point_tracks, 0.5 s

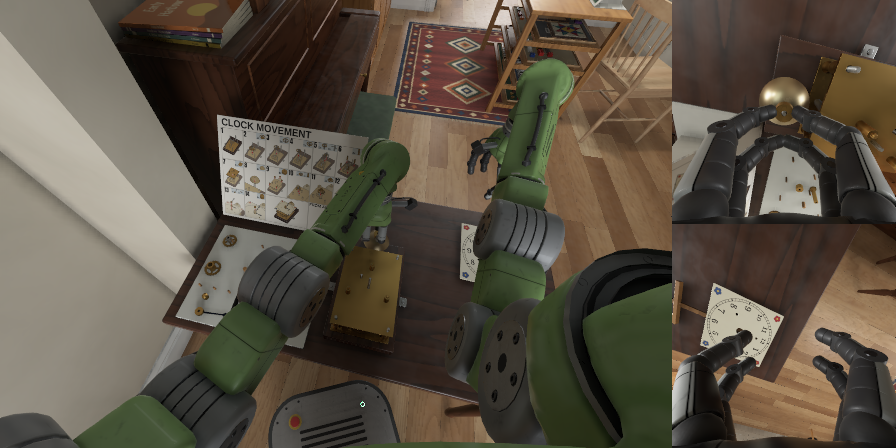R 382 -109 742, 0 57 82, -21 -81 55, 69, tips 18 -43 146, 18 43 147, -18 43 147, -18 -43 147. L 92 24 763, 0 57 82, -4 82 -57, 14, tips 18 15 145, 18 -15 146, -18 -5 142, -18 5 142. Base. Camera 754, 0 -57 -82
0: (508.6, 142.4, 0.643)
1: (494.5, 193.1, 0.717)
2: (476.9, 167.6, 0.766)
3: (0.018, -0.043, 0.146)
4: (0.018, 0.043, 0.147)
5: (-0.018, 0.043, 0.147)
6: (-0.018, -0.043, 0.147)
10: (375.6, 203.4, 0.664)
11: (370.6, 237.6, 0.753)
12: (370.2, 226.6, 0.772)
13: (0.018, 0.015, 0.145)
14: (0.018, -0.015, 0.146)
15: (-0.018, -0.005, 0.142)
16: (-0.018, 0.005, 0.142)
base: (0.000, 0.000, 0.000)

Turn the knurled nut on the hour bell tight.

6: (-0.018, -0.044, 0.147)
10: (379.6, 198.0, 0.672)
11: (370.7, 228.4, 0.769)
12: (377.5, 225.8, 0.773)
13: (0.018, -0.001, 0.139)
14: (0.018, 0.009, 0.135)
15: (-0.018, 0.008, 0.136)
16: (-0.018, -0.008, 0.136)
